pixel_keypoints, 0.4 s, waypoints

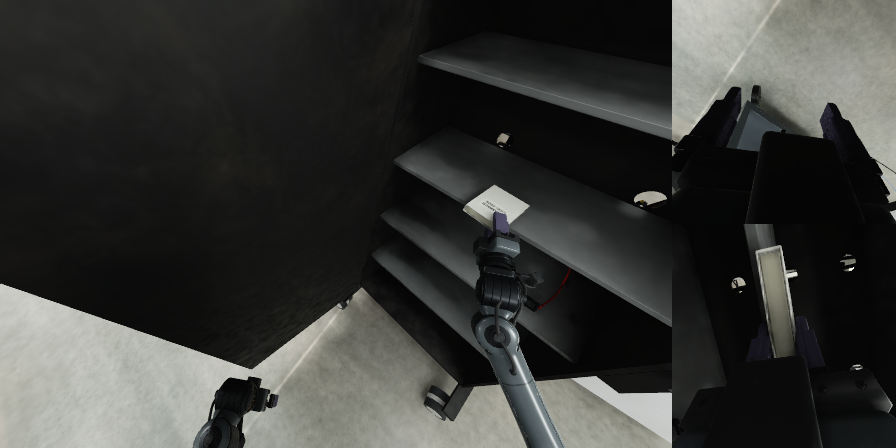R 422 -5 592, 39 -73 57, 0 -62 -79, 28. L -239 538 695, 0 62 79, 99 11 -9, 94. Base. Head 8 52. Camera 1726, 0 -62 -79

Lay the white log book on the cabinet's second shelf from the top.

R658551501651506508664485493 L410756500 B500500500 E500500
